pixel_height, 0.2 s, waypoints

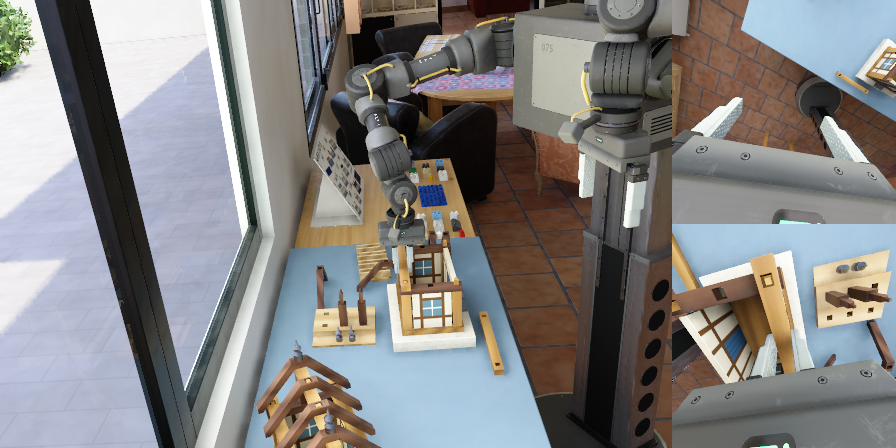R 91 803 1432, 0 100 0, -100 0 2, 21. L 378 438 927, 0 100 0, -21 0 98, 110. Base. Camera 978, -4 42 91, 100 10 0

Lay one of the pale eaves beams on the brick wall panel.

R402267174500500500479 L607202540 B500500500
